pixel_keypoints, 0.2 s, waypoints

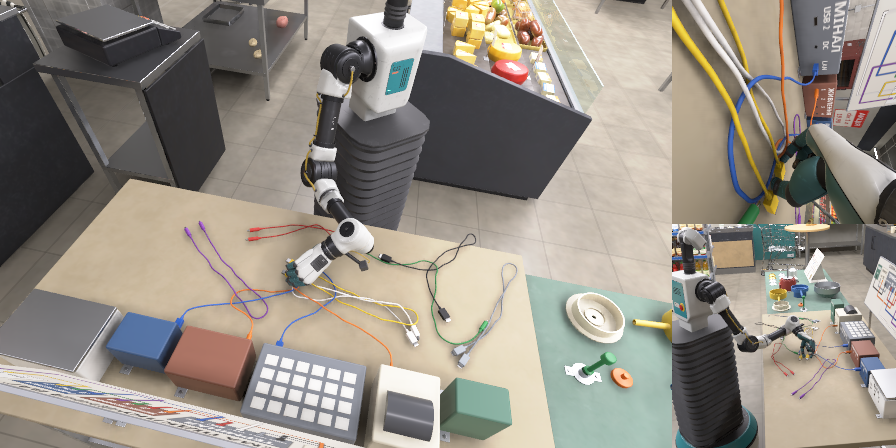R -125 147 1051, -68 21 70, -43 66 -61, 12, tips 14 28 124, 15 66 126, 6 43 74, -10 40 67, -21 40 60. Base. Camera 910, 7 -65 -75

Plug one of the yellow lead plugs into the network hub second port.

R483567500458570497455580503t501505500i501492500m500500500r500500499l500499500 B500500500
